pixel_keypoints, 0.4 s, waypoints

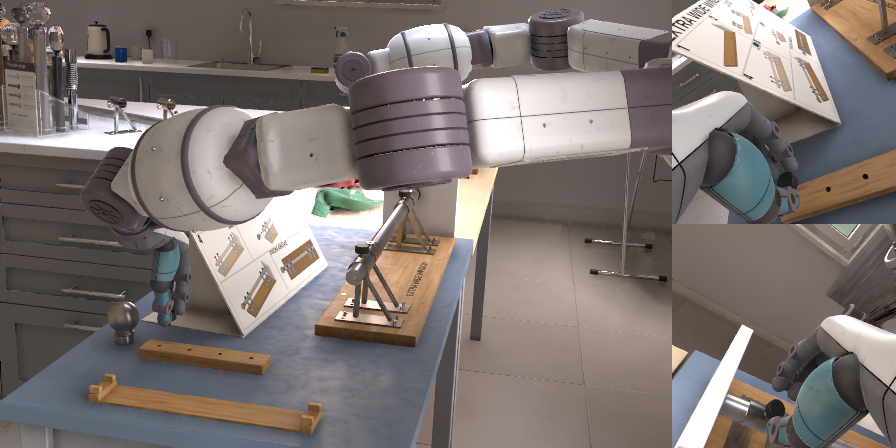R 160 -112 1879, 3 97 23, 94 5 -35, 29, tips 21 33 153, 34 82 155, 9 83 155. L -256 127 1290, -2 95 32, -8 32 -95, 16, tips 21 -39 153, 34 -75 155, 9 -75 154. Base. Camera 533, 3 -97 -26

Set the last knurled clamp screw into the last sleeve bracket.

R570343500562423499581424500t500500500i500500499m500500500 L368466491368583497366576485t501493498i499503499m500502500 B500500500
